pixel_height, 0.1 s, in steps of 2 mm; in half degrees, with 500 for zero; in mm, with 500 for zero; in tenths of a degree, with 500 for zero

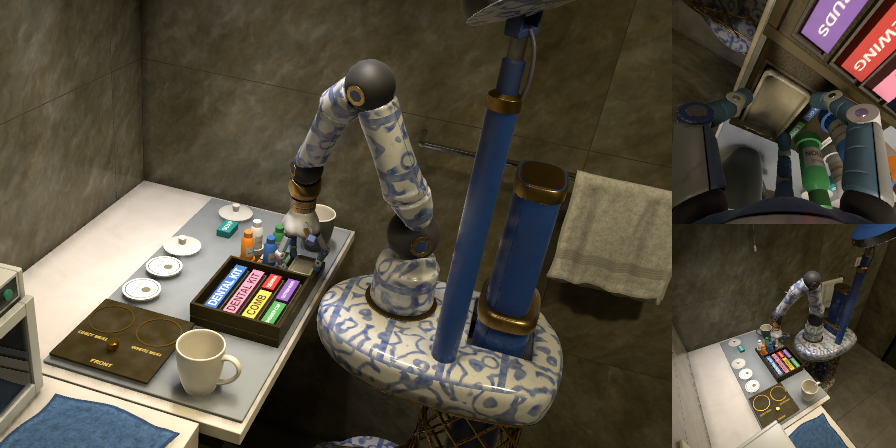R 12 923 1460, 0 100 0, -97 1 25, 67, tips 0 -47 147, 34 21 146, -32 19 146. Base. Camera 1798, 6 48 87, 99 -11 0

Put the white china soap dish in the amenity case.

R297262436500500500485t500515498i496489498m501493499 B500500500
